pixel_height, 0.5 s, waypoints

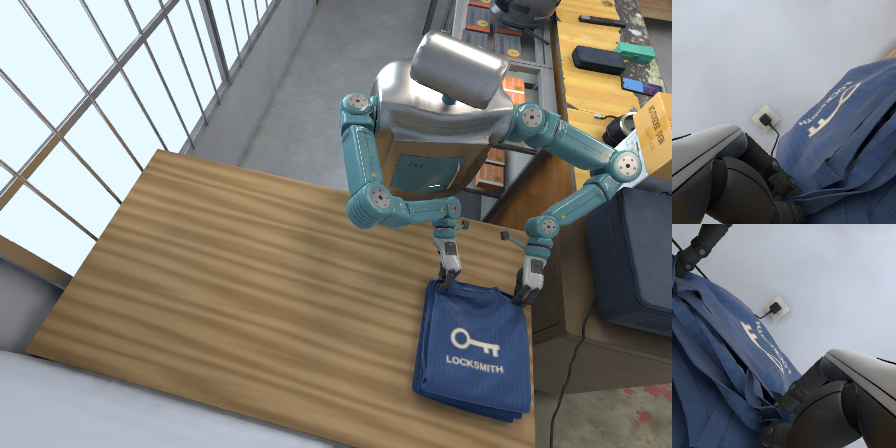R 355 980 354, -11 88 -46, 10 -45 -89, 0, tips 18 35 125, 21 50 126, 7 50 125. L 569 979 305, -11 88 -46, 18 47 86, 0, tips 13 -35 124, 22 -48 125, 5 -49 126. Base. Camera 1045, 4 87 49, 100 -4 0

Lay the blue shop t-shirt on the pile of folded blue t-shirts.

R441280064500500500500t502540479i496471484m498489493 L516297064500500500501t508461479i495527484m501516490 B500501500
